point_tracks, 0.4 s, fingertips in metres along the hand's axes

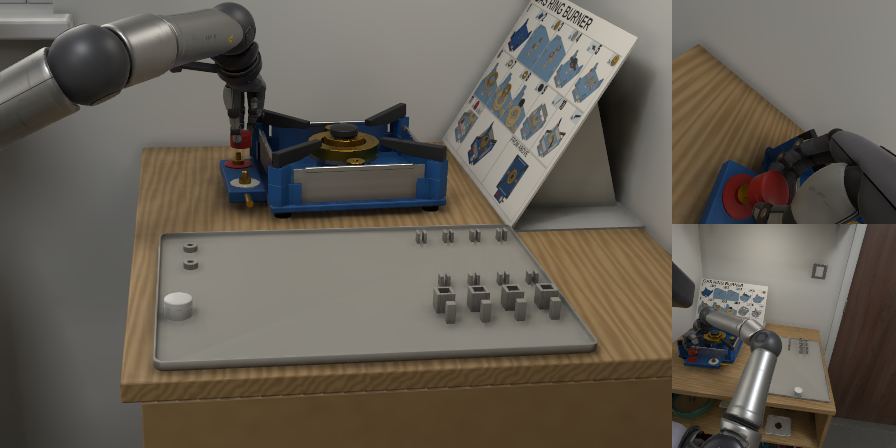R -141 -134 1665, -2 93 36, 20 -35 92, 25, tips 13 20 104, 20 57 105, 5 57 105, -9 36 47. Base. Camera 549, 2 -93 -36
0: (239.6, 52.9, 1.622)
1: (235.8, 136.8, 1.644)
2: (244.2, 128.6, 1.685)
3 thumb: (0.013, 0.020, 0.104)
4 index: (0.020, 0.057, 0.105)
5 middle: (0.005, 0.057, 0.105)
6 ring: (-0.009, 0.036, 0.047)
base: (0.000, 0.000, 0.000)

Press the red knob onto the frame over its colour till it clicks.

0: (238.3, 56.2, 1.625)
1: (236.0, 138.5, 1.653)
2: (241.5, 133.0, 1.681)
3 thumb: (0.015, 0.037, 0.100)
4 index: (0.019, 0.048, 0.103)
5 middle: (0.004, 0.050, 0.102)
base: (0.000, 0.000, -0.001)
